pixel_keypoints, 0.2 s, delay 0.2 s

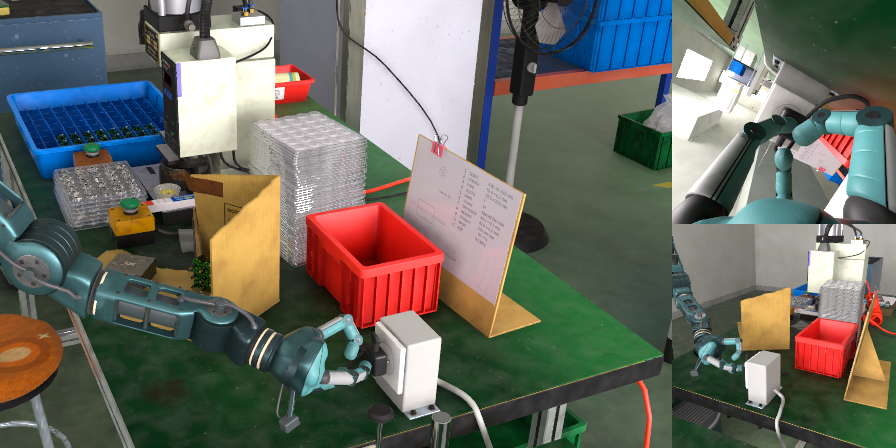R 47 221 1391, 86 19 47, -36 -42 83, 16, tips 0 9 146, 17 10 113, -17 10 113. Camera 885, 3 -90 -44

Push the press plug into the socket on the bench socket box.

R472691509543713510535697507t500486509i500500500m500500500
